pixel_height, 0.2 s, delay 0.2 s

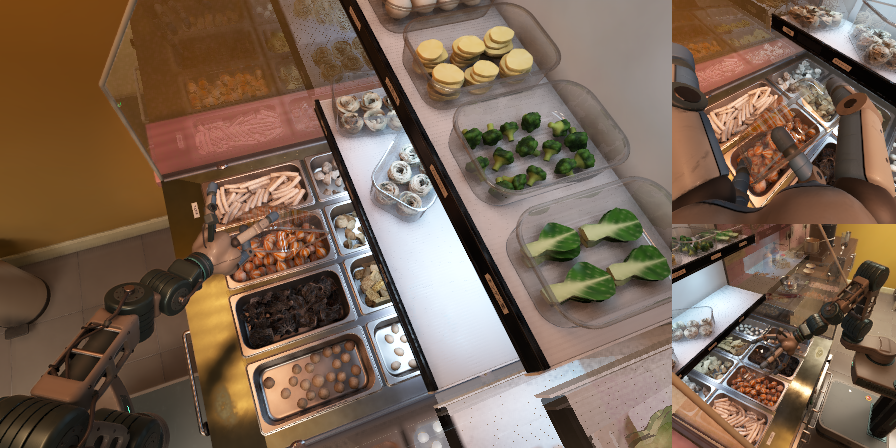R -148 863 376, 44 54 72, 54 48 -69, 98, tips 0 -126 136, 83 0 161, 0 -9 141, -86 0 160. Camera 879, 6 91 42, 100 -7 0

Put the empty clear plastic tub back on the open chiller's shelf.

R247231026473493477485t500500500i485500504m500492492r517500504
